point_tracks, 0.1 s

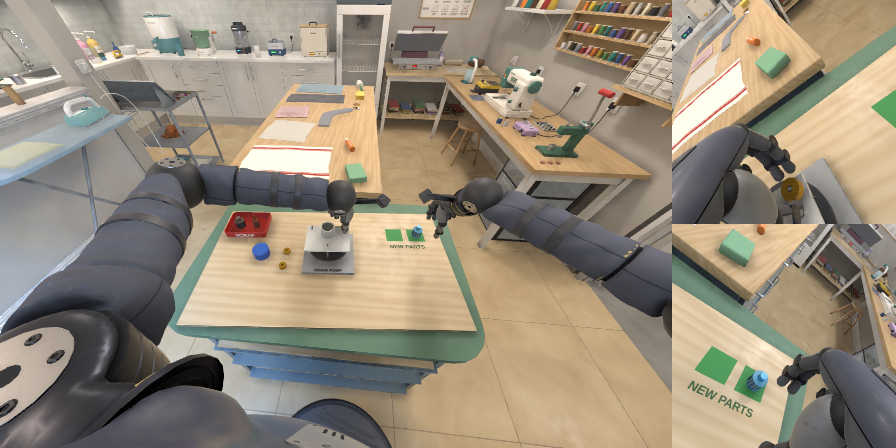R 294 2 670, 0 70 72, 12 -71 69, 59, tips 14 9 124, 24 84 126, 6 83 125, -10 40 66, -21 39 59. L 29 2 705, 1 70 71, -3 71 -70, 28, tips 15 -25 124, 24 -68 125, 6 -68 125, -10 -40 66, -21 -39 59. Base. Head 22 46. Camera 645, 0 -70 -72
0: (448.0, 191.8, 0.584)
1: (435.9, 233.6, 0.643)
2: (431.1, 214.7, 0.697)
3: (0.014, 0.009, 0.124)
4: (0.024, 0.084, 0.126)
5: (0.006, 0.083, 0.125)
6: (-0.010, 0.040, 0.066)
7: (-0.021, 0.039, 0.059)
10: (344.9, 193.3, 0.619)
11: (344.1, 229.2, 0.688)
12: (344.1, 218.3, 0.722)
13: (0.015, -0.025, 0.124)
14: (0.024, -0.068, 0.125)
15: (0.006, -0.068, 0.125)
16: (-0.010, -0.040, 0.066)
17: (-0.021, -0.039, 0.059)
base: (0.000, 0.000, 0.000)
head: (0.385, 0.799)

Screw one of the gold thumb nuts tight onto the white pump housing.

0: (448.1, 191.9, 0.584)
1: (436.0, 233.6, 0.643)
2: (431.1, 214.8, 0.697)
3: (0.015, 0.009, 0.124)
5: (0.006, 0.084, 0.125)
10: (345.1, 194.8, 0.622)
11: (347.1, 230.0, 0.693)
12: (341.0, 219.7, 0.724)
13: (0.015, -0.026, 0.124)
